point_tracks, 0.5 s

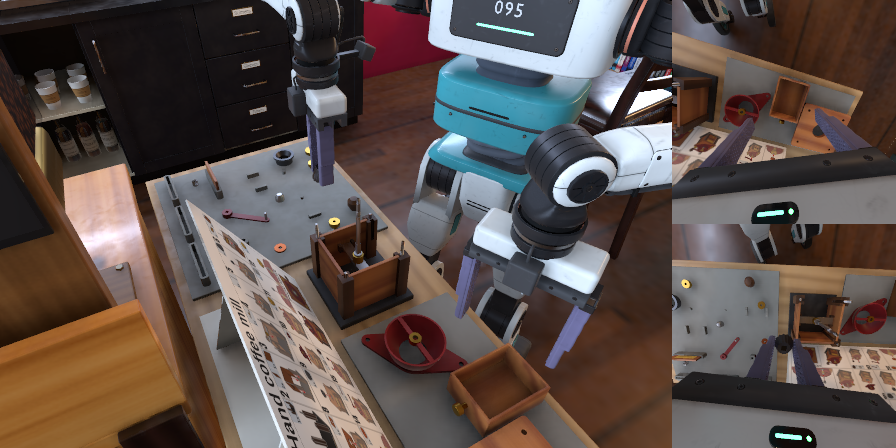R -24 -93 784, 3 74 67, 35 62 -70, 33. L 224 139 584, 3 75 66, 78 40 -48, 113. Base. Camera 1455, -3 -75 -66
0: (317.8, 107.9, 0.703)
1: (316.4, 162.5, 0.802)
2: (326.4, 178.6, 0.765)
10: (529.1, 266.6, 0.504)
11: (557.3, 356.5, 0.552)
12: (459.1, 304.6, 0.616)
base: (0.000, 0.000, 0.000)

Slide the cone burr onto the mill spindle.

0: (357.4, 113.4, 0.634)
1: (353.7, 178.2, 0.721)
2: (359.9, 184.8, 0.707)
10: (529.2, 266.6, 0.504)
11: (557.3, 356.5, 0.552)
12: (459.1, 304.5, 0.616)
